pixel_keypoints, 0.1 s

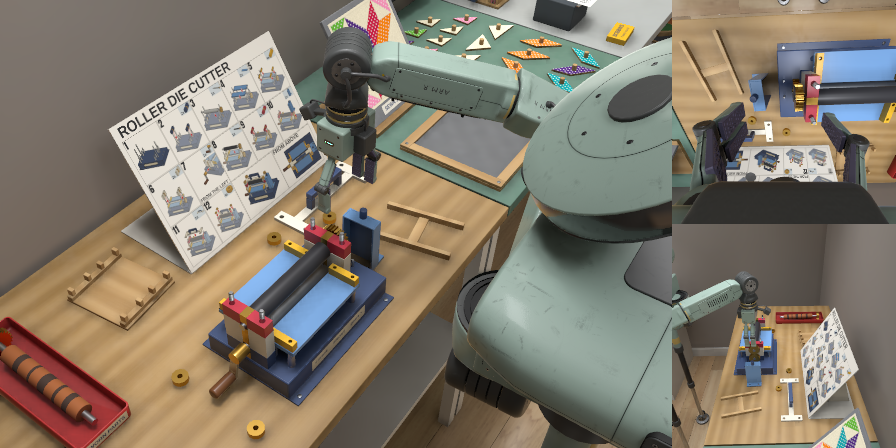R 14 -57 1239, -1 73 69, -62 54 -57, 94. Base. Camera 1022, 1 -73 -68

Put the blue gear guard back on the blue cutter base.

R517357516545429504485459527 B500500500
